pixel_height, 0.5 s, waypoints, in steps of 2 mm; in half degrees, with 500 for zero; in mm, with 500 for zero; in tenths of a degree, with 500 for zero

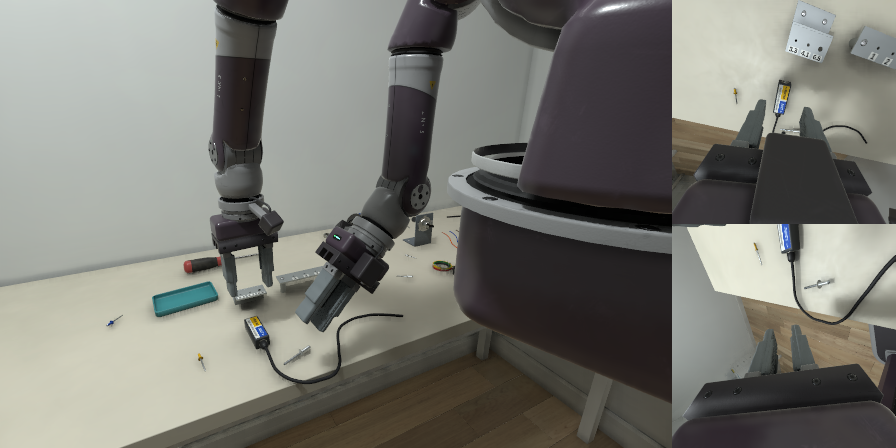R -36 278 405, -60 71 -36, 61 70 37, 23. L -152 280 509, -1 100 1, 86 0 52, 50. Base. Camera 1180, -1 33 94, 100 2 0

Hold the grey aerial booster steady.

R313315451500499500500 L248275456499500499500 B500500500
